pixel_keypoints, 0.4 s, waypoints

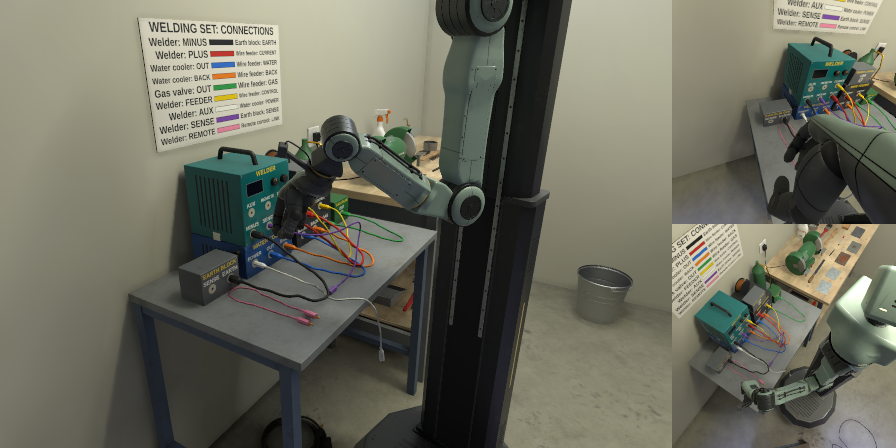R -123 32 989, -32 95 3, -33 -14 93, 13, tips 22 34 129, 23 79 131, 8 52 89, -13 49 80. Base. Camera 1480, 0 -93 -37

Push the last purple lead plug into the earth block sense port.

R462503537447581534444575538t500500500i499500500m500500500r500500499 B500500500
